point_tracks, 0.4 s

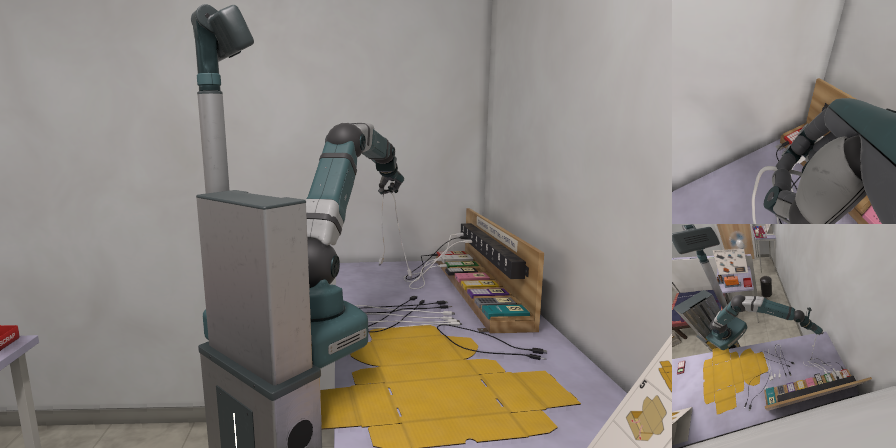R 184 -108 1695, -28 73 63, 84 -13 52, 0, tips 18 38 105, 20 49 107, 7 45 63. Base. Camera 580, -3 -98 -20
0: (396.8, 167.5, 1.620)
1: (382.9, 193.9, 1.690)
2: (387.1, 193.4, 1.701)
3: (0.018, 0.038, 0.105)
4: (0.020, 0.049, 0.107)
5: (0.007, 0.045, 0.063)
base: (0.000, 0.000, 0.000)

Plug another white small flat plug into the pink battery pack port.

3: (0.021, 0.057, 0.093)
4: (0.024, 0.033, 0.094)
